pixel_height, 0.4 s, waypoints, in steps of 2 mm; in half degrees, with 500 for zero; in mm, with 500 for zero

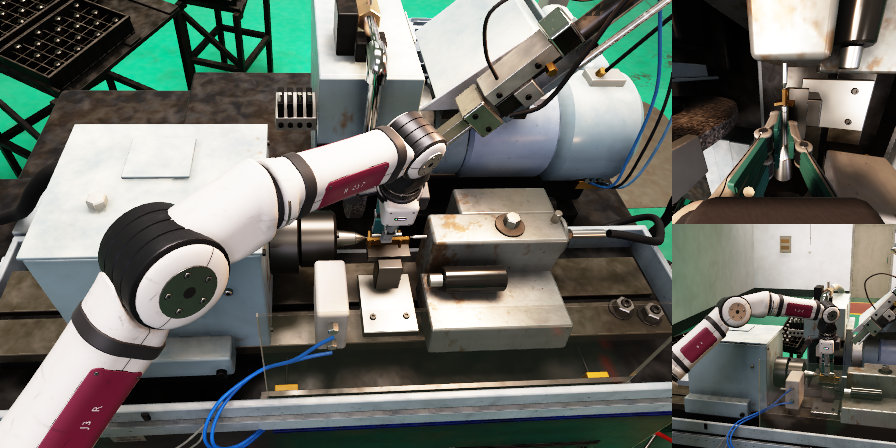R 118 669 564, -1 98 21, 7 21 -97, 7. Camera 1813, 3 76 65, 100 -5 0

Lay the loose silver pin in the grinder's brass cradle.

R385231570500499500493
